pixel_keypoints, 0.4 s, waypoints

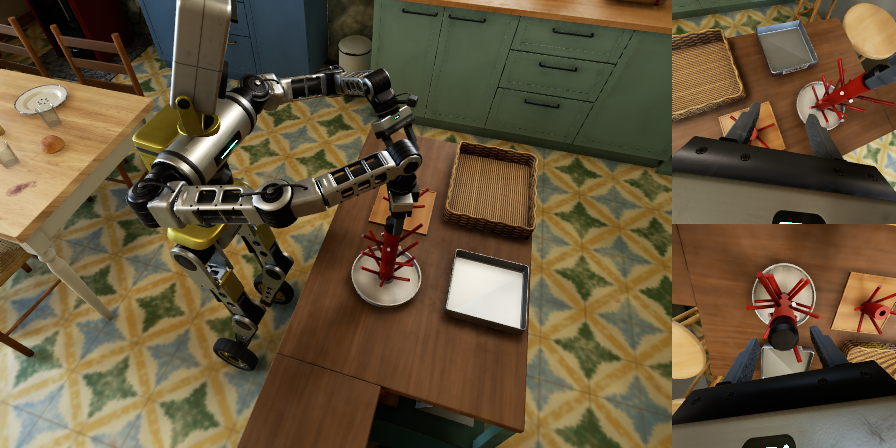R 151 -13 1055, 2 62 78, -4 -78 62, 70. L 198 -199 1170, 43 85 31, -75 52 -40, 64. Base. Camera 1119, -2 -62 -78

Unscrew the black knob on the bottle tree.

R562451516559519515555479514 L552335500 B500500500
